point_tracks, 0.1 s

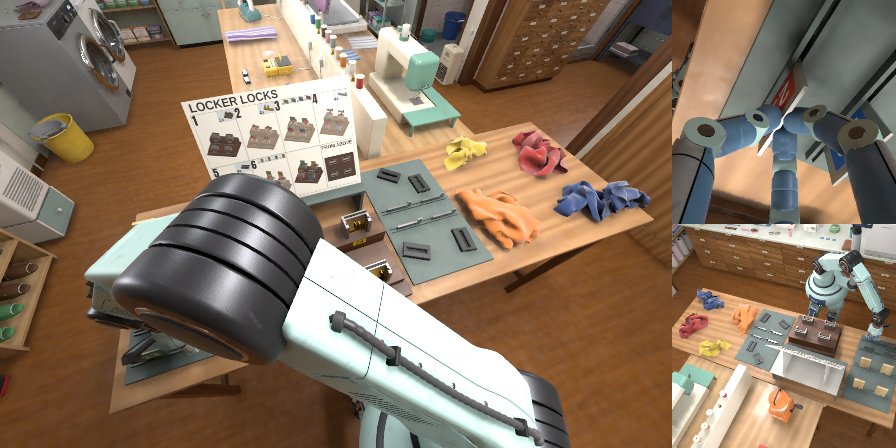R -323 261 600, 1 56 83, -31 -79 54, 2, tips 0 -11 147, 7 4 146, -7 5 145. Base. Camera 715, 0 -56 -83
0: (173.0, 319.5, 0.501)
1: (200.3, 336.3, 0.594)
2: (200.2, 327.0, 0.606)
3: (0.000, -0.011, 0.147)
4: (0.007, 0.004, 0.146)
5: (-0.007, 0.005, 0.145)
base: (0.000, 0.000, 0.000)

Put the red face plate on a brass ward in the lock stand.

0: (173.0, 319.5, 0.501)
1: (200.3, 335.9, 0.595)
2: (200.2, 327.4, 0.605)
3: (0.000, 0.000, 0.143)
4: (0.002, 0.000, 0.143)
5: (-0.003, 0.001, 0.144)
